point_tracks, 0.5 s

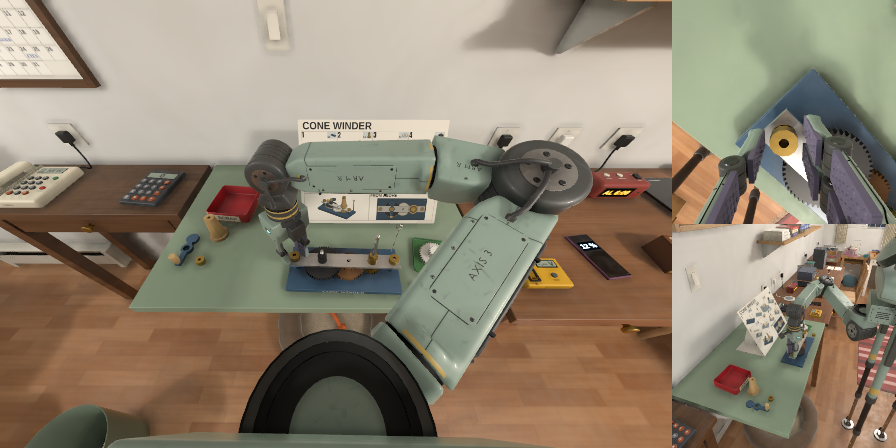R -104 70 550, 0 66 75, 72 -52 46, 33. Base. Head 1 49. Camera 542, 0 -66 -75
0: (284.4, 218.7, 0.460)
1: (283.8, 258.1, 0.538)
2: (301.3, 245.4, 0.562)
base: (0.000, 0.000, 0.000)
head: (0.015, 0.854)

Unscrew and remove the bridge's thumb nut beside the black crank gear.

0: (284.7, 218.8, 0.460)
1: (283.5, 248.2, 0.557)
2: (302.6, 255.2, 0.543)
head: (0.013, 0.854)
